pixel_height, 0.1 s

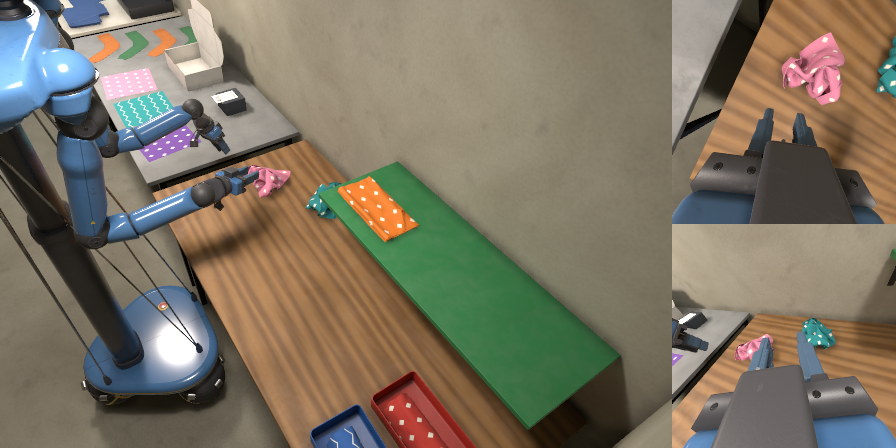R -272 1044 1255, 53 26 81, 84 -1 -55, 36. L -430 1157 1541, 32 93 19, 76 -13 -63, 30. Base. Camera 1348, 1 72 70, 100 -2 0

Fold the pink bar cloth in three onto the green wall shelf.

R250172304500500500500 L224150177498494499500 B500500500
